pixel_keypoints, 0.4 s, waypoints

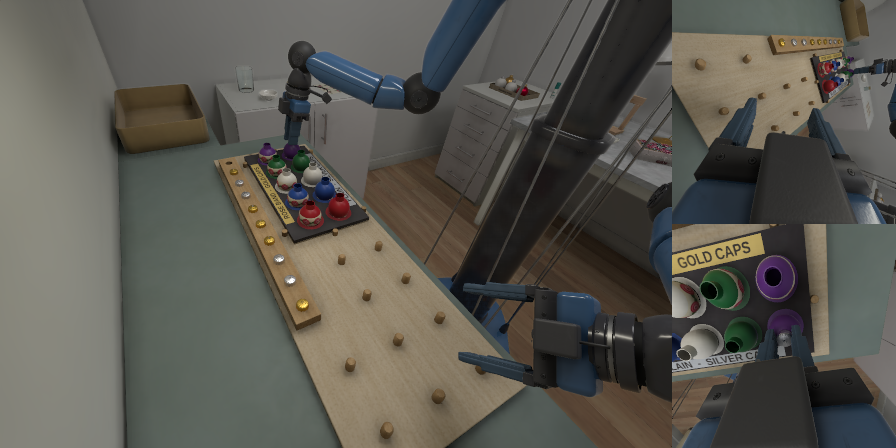R -137 -260 925, -22 78 59, -47 -61 63, 23. L 179 128 394, -67 6 74, 17 -96 23, 75. Base. Camera 511, 7 -75 -66

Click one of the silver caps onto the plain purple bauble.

R460305492455369500453365485 L756678500 B500500500
